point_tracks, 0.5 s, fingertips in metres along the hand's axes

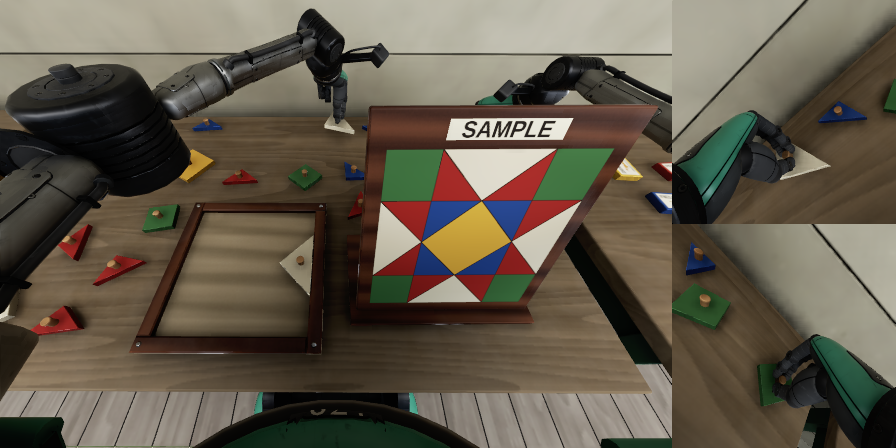R 374 -235 607, 0 56 83, -23 -81 54, 7, tips 15 34 125, 24 53 126, 6 58 125, -10 40 67, -22 39 60. L 6 -287 592, 1 55 83, -14 83 -55, 4, tips 15 -36 124, 24 -54 126, 7 -57 126, -10 -42 58, -22 -41 53. Base. Head 0 44. Camera 404, 0 -55 -83
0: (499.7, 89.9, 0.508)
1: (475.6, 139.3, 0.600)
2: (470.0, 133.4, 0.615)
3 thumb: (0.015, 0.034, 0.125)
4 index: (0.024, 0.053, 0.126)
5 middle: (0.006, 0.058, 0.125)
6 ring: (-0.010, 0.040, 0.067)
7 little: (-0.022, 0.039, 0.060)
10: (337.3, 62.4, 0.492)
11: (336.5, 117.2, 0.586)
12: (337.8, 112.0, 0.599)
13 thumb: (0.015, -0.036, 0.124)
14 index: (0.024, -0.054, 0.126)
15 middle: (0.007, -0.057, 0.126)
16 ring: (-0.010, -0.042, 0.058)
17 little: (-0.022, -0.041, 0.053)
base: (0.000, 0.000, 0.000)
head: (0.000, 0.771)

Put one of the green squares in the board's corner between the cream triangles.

0: (510.4, 72.1, 0.477)
1: (482.5, 126.3, 0.572)
2: (478.0, 121.9, 0.582)
3 thumb: (0.015, 0.043, 0.122)
4 index: (0.023, 0.051, 0.124)
5 middle: (0.006, 0.053, 0.123)
6 ring: (-0.010, 0.040, 0.061)
7 little: (-0.021, 0.039, 0.055)
10: (337.4, 62.3, 0.492)
11: (336.7, 116.7, 0.587)
12: (337.7, 112.4, 0.598)
13 thumb: (0.016, -0.044, 0.122)
14 index: (0.023, -0.051, 0.125)
15 middle: (0.006, -0.053, 0.124)
16 ring: (-0.010, -0.042, 0.057)
17 little: (-0.021, -0.041, 0.053)
